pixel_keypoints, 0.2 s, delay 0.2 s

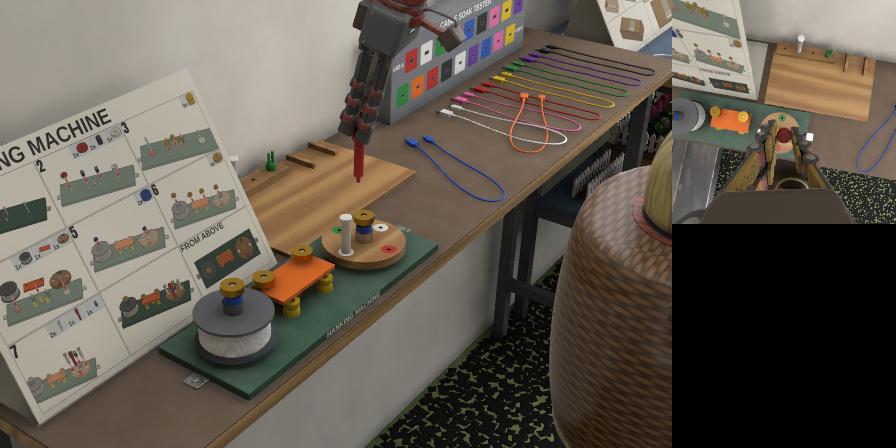R 35 -140 1333, -25 77 58, 41 -46 79, 20. Base. Camera 761, 0 -86 -51

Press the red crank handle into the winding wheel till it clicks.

R581287484552407490557398479 B500500500
